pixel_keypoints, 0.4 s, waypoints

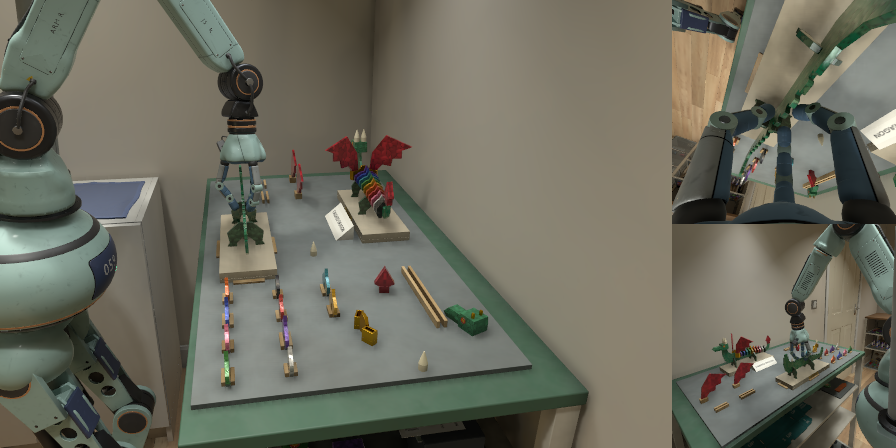R -195 -44 1142, 0 97 23, 98 -4 17, 24, tips 0 -20 147, 17 10 146, -17 10 146. Base. Camera 514, 1 -92 -39

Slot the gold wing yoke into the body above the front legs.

R419378454408466455433465456t500499500i501500500m500500500 B500500500
